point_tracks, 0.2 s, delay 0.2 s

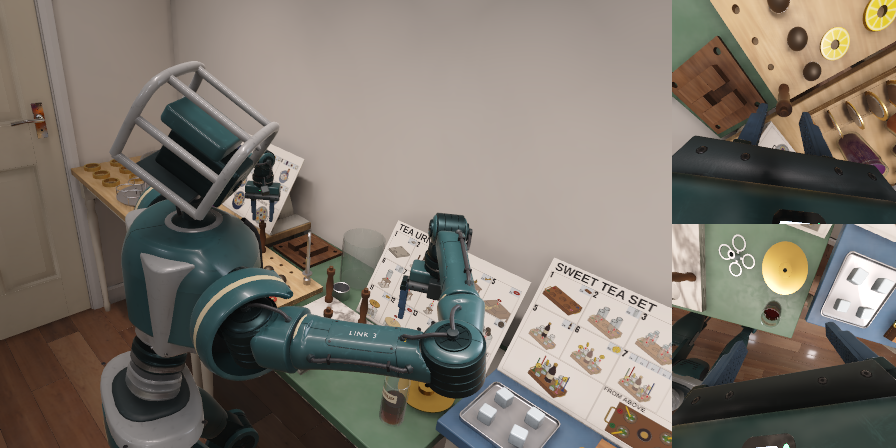R 196 196 1019, -7 89 46, 96 19 -22, 110. L -247 -24 1664, -8 89 45, -100 -8 -1, 45. Base. Camera 907, 7 -89 -45
0: (439.5, 268.9, 0.964)
1: (398.7, 310.4, 1.034)
2: (461.4, 325.3, 1.005)
10: (262.1, 183.0, 1.611)
11: (252.1, 215.2, 1.664)
12: (271.4, 216.7, 1.665)
base: (0.000, 0.000, 0.000)

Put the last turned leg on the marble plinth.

0: (439.5, 268.7, 0.965)
1: (398.7, 310.3, 1.034)
2: (461.5, 325.2, 1.005)
10: (262.0, 193.1, 1.627)
11: (252.2, 224.5, 1.681)
12: (271.4, 226.0, 1.682)
